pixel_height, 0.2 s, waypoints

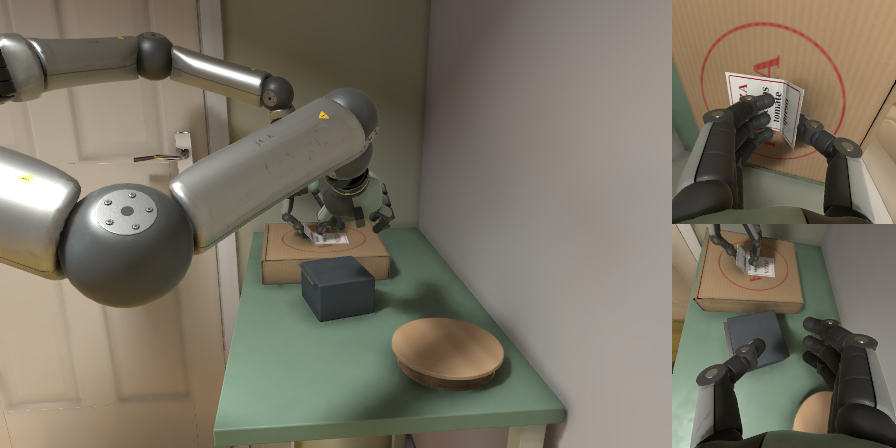R 36 252 815, 11 64 76, 97 -25 7, 43, tips 0 -31 145, 23 30 146, 0 30 147, -23 30 147. L -59 356 1093, 21 98 1, -97 21 -10, 25, tips 0 19 144, 23 -19 147, 0 -23 145, -23 -19 147. Base. Camera 440, 0 30 95, 100 0 0

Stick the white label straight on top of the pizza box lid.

R357219187500500500501t500500500i500500500m500500500r500500500 L312229077499500516539t500528499i500488500m500484501r500488500 B500500500
